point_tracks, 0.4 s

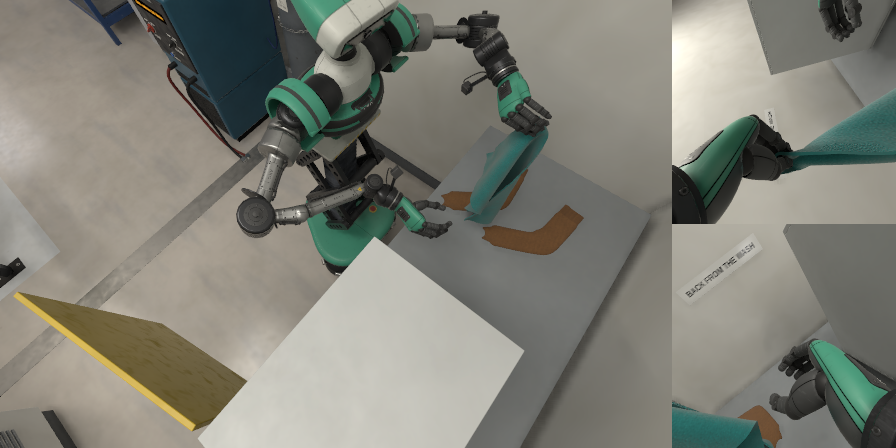R 306 -22 917, 95 -2 30, 14 90 -40, 36, tips 15 21 124, 21 72 125, 4 72 125, -12 73 122, -27 75 109. L 479 -230 782, 80 58 14, 47 -75 46, 0, tips 14 -42 124, 22 -51 126, 3 -49 126, -12 -47 122, -28 -49 110. Base. Camera 1993, -5 -40 -91
0: (405.2, 215.7, 0.881)
1: (440.2, 206.6, 0.928)
2: (445.6, 224.3, 0.906)
3: (0.015, 0.021, 0.124)
4: (0.021, 0.072, 0.125)
5: (0.004, 0.072, 0.125)
6: (-0.012, 0.073, 0.122)
7: (-0.027, 0.075, 0.109)
10: (497.0, 96.3, 0.766)
11: (534.1, 125.4, 0.787)
12: (532.6, 130.5, 0.777)
13: (0.014, -0.042, 0.124)
14: (0.022, -0.051, 0.126)
15: (0.003, -0.049, 0.126)
16: (-0.012, -0.047, 0.122)
17: (-0.028, -0.049, 0.110)
base: (0.000, 0.000, 0.000)

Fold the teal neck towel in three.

0: (407.2, 205.9, 0.900)
1: (444.3, 201.7, 0.938)
2: (447.1, 219.5, 0.915)
4: (0.021, 0.073, 0.125)
10: (500.6, 110.5, 0.742)
11: (540.0, 129.1, 0.775)
12: (541.1, 134.9, 0.764)
13: (0.022, -0.086, 0.096)
14: (0.018, -0.026, 0.112)
15: (0.006, -0.034, 0.117)
16: (-0.012, -0.048, 0.122)
